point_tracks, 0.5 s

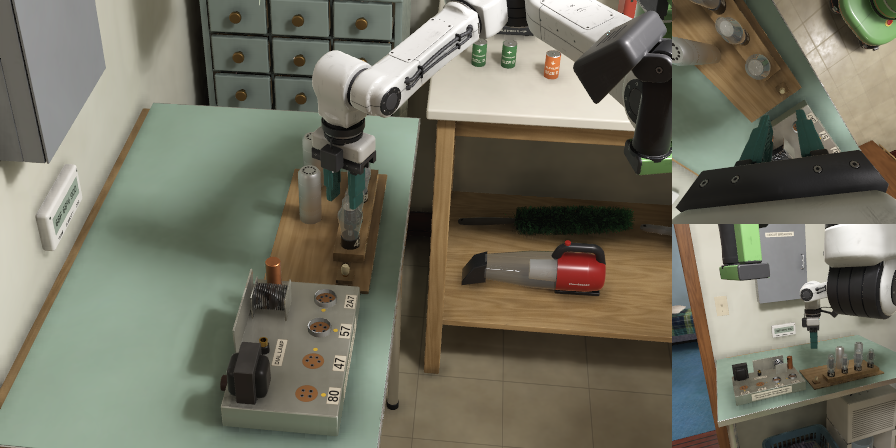R 15 -48 1814, 2 79 62, 84 32 -44, 35. Base. Camera 1270, -1 -79 -61
0: (342.5, 134.3, 1.740)
1: (330.1, 189.3, 1.826)
2: (357.5, 199.5, 1.802)
base: (0.000, 0.000, 0.000)

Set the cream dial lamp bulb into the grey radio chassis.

0: (342.7, 150.1, 1.764)
1: (331.6, 202.2, 1.852)
2: (355.1, 215.4, 1.823)
